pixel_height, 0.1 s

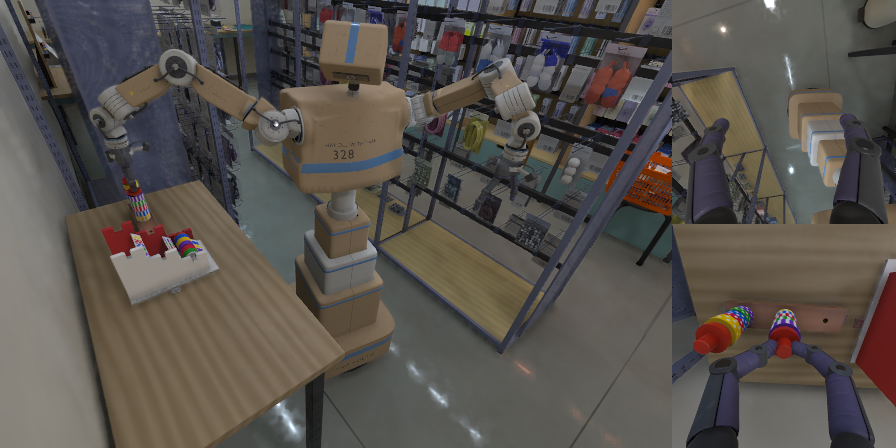R -652 611 979, -1 100 0, 62 1 -79, 11, tips 0 -14 144, 0 14 145. L 510 538 861, 0 100 0, -91 0 -42, 126, tips 0 75 146, 0 -74 147. Base. Camera 772, 3 60 80, 100 -5 0

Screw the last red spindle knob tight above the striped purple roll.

R133188150500511499489t500520491i500472486 L494200234500500500500 B500500500
